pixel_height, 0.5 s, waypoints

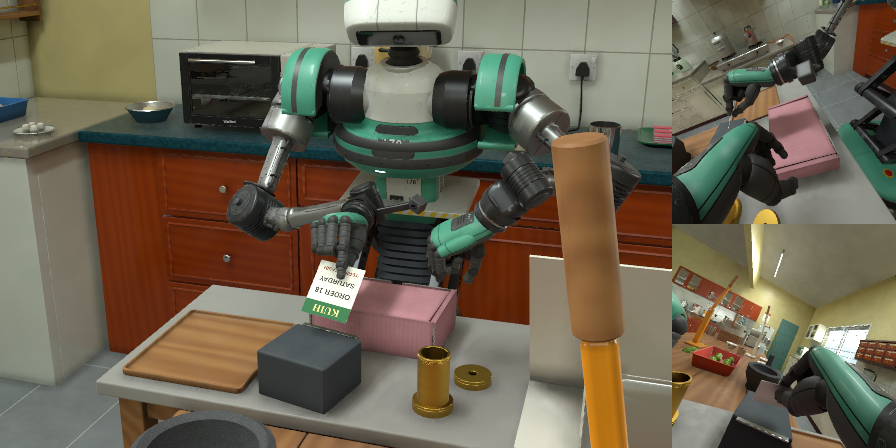R 4 494 1218, -12 65 -75, -39 -73 -56, 0, tips 15 42 124, 17 51 125, 6 44 63, -10 42 56, -22 41 51. L 186 520 1265, 6 96 28, 98 -1 -19, 17, tips 15 -24 124, 15 -69 125, 6 -43 74, -10 -40 66, -21 -39 60. Base. Camera 655, 0 32 95, 100 1 0

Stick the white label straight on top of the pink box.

R377251158478499496501t502520492i504479490m500500500r500501499l501500500 L415284122500500500499t500500500i500500500m500500501r499500499l500500500 B500500500
